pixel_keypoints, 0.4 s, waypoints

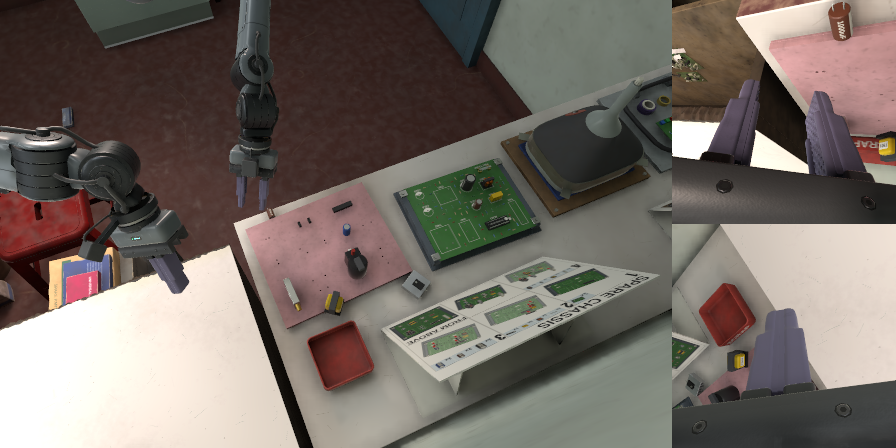R -258 96 730, 28 83 49, -93 11 35, 0. L -189 -50 1011, -12 88 46, 99 14 0, 37. Base. Camera 970, 0 -44 -90

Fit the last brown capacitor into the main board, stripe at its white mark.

R306496500348585499336587501 L415381520439455513415462507 B500500500
